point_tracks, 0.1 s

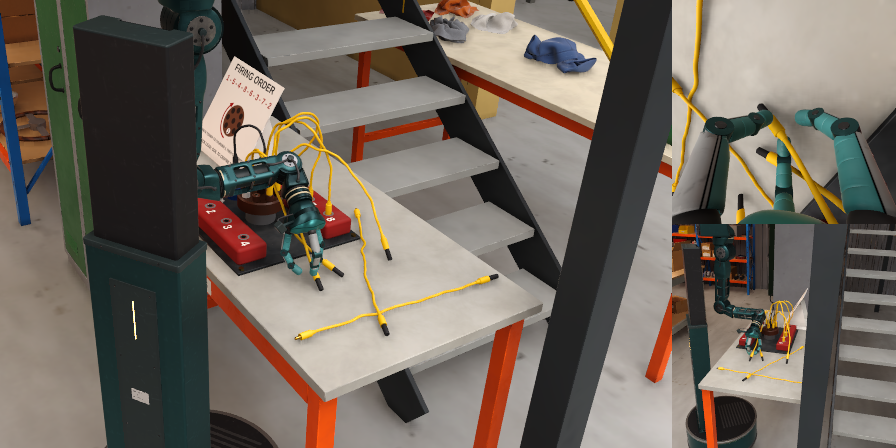R -64 103 1931, 10 97 21, -44 -15 88, 31, tips 0 -24 152, 21 12 153, -21 12 153. Base. Camera 1952, 6 -87 -50
0: (302.5, 217.1, 1.905)
1: (312.3, 268.8, 1.908)
2: (303.3, 264.6, 1.953)
3: (0.000, -0.024, 0.152)
4: (0.021, 0.012, 0.153)
5: (-0.021, 0.012, 0.153)
base: (0.000, 0.000, 0.000)

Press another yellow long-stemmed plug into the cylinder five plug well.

0: (305.2, 216.9, 1.905)
1: (315.2, 268.7, 1.907)
2: (305.8, 264.2, 1.954)
3: (0.000, -0.026, 0.152)
4: (0.022, 0.013, 0.153)
5: (-0.022, 0.013, 0.153)
